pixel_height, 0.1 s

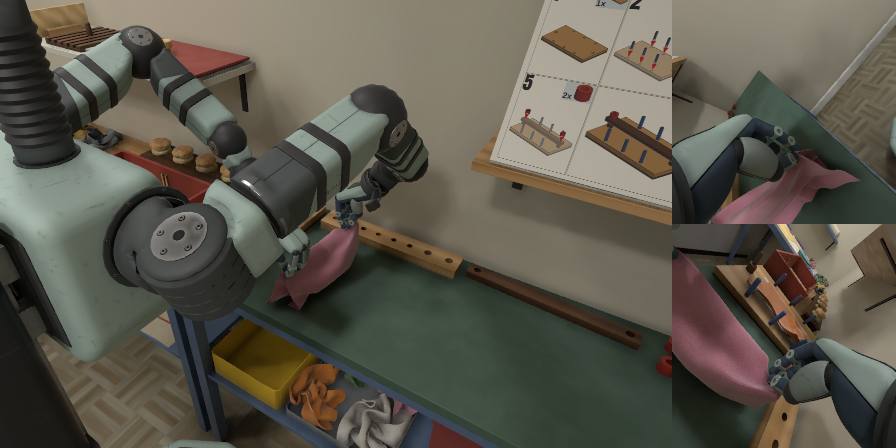R 38 595 839, -1 100 1, -83 -1 55, 0, tips 18 35 102, 22 45 105, 5 34 103, -10 38 102. L -81 594 671, 0 100 -1, -84 0 55, 0, tips 14 -35 102, 23 -42 104, 4 -39 106, -11 -38 102. Base. Camera 694, 1 58 81, 100 -2 0

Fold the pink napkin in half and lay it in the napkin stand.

R348225091500500500500t498517492i495486494m499497498r500500500 L289273092500500500500t501483492i494509495m501508495r500499500 B500500500
